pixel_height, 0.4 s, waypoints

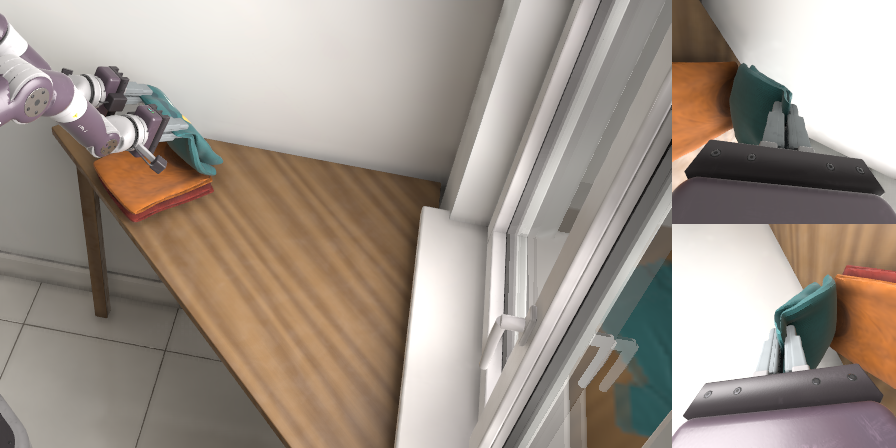R -155 1411 1408, 59 48 65, -36 87 -32, 10. L -237 1402 1492, 67 47 57, 35 -88 31, 8. Base. Camera 1604, 9 76 64, 99 -12 0

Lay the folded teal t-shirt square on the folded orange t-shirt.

R143170115513500485496 L109136121513501485498 B500500500
